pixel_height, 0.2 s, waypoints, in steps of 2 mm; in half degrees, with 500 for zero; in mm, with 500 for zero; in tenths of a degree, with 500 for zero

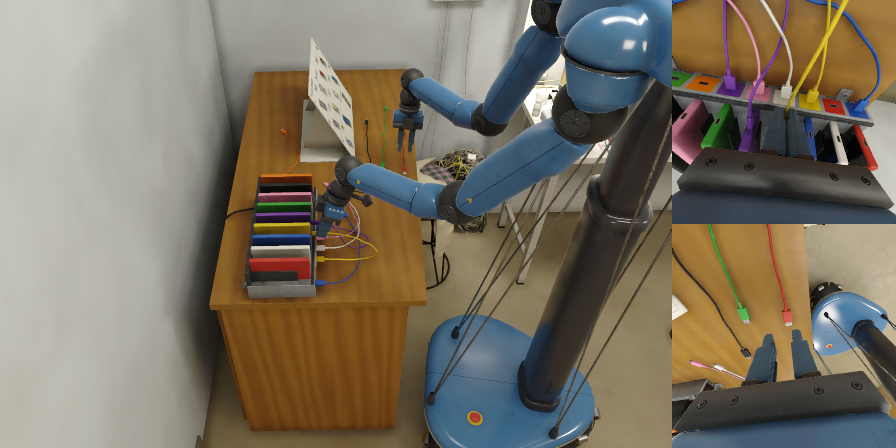R 213 1074 1526, -6 97 -22, 100 4 -9, 23. L -55 1071 1123, -34 94 -1, 1 -1 -100, 6. Base. Camera 1915, -1 68 73, 100 1 0

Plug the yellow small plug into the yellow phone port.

R404146420500500500500 L317230422501500503494
